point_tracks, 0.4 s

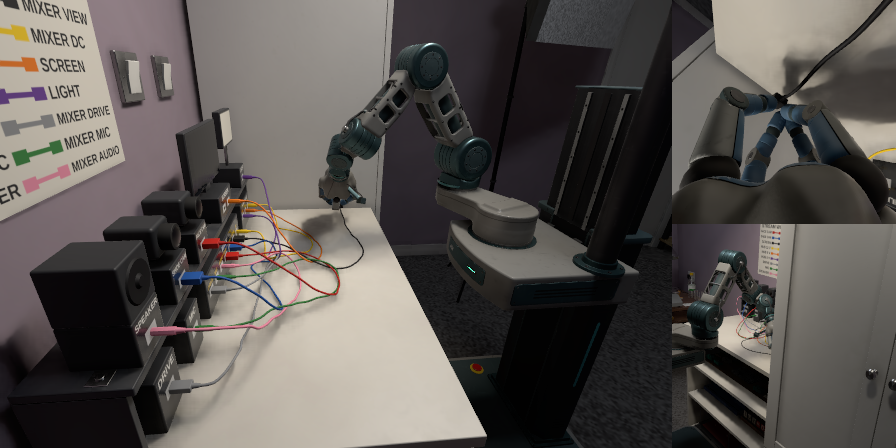R -2 -75 1106, -7 42 91, -100 -6 -5, 18, tips 0 -26 156, 7 0 157, 0 11 160, -6 0 158. Base. Camera 430, 1 -92 -40
0: (336.8, 180.4, 0.997)
1: (340.0, 200.3, 1.107)
2: (328.4, 199.6, 1.105)
3: (0.000, -0.026, 0.156)
4: (0.007, 0.000, 0.157)
5: (0.000, 0.011, 0.160)
6: (-0.006, 0.000, 0.158)
base: (0.000, 0.000, 0.000)

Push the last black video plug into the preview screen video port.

0: (336.8, 184.2, 1.002)
1: (337.7, 203.5, 1.112)
2: (330.8, 203.1, 1.111)
3: (0.000, -0.009, 0.149)
4: (-0.020, 0.000, 0.139)
5: (0.000, -0.020, 0.139)
6: (0.021, 0.000, 0.139)
base: (0.000, 0.000, -0.001)
